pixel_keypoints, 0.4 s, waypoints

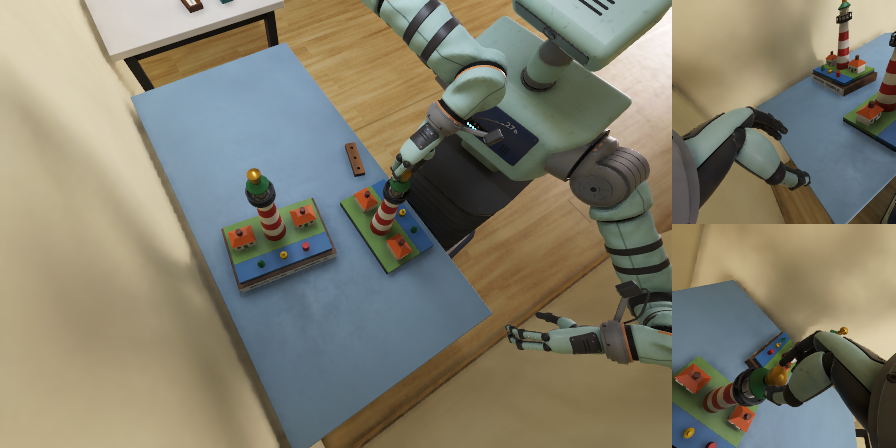R 141 -101 610, -5 39 92, -86 46 -24, 21, tips 12 16 104, 13 62 105, 6 37 61. L 372 194 588, -22 -2 98, 92 -35 20, 59, tips 12 -4 104, 18 -76 105, 4 -75 105. Base. Camera 819, 5 -39 -92

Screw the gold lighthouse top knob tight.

R586366503570410509565437495t500500500i499500500m500500500 L751684500705633501670659499t500500500i500500500m500500500 B500500500
